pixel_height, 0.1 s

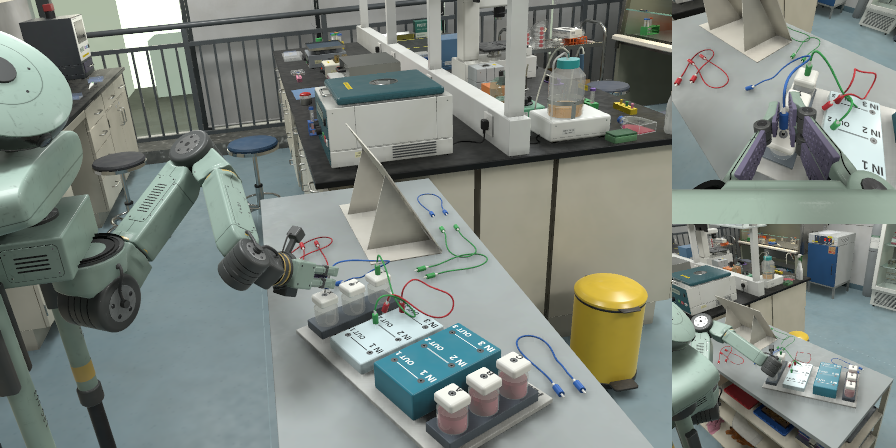R -72 614 1117, 52 51 68, 80 -1 -61, 11. Base. Camera 750, -3 41 91, 100 8 0

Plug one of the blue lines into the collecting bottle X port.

R325277130501500500498 B500500500
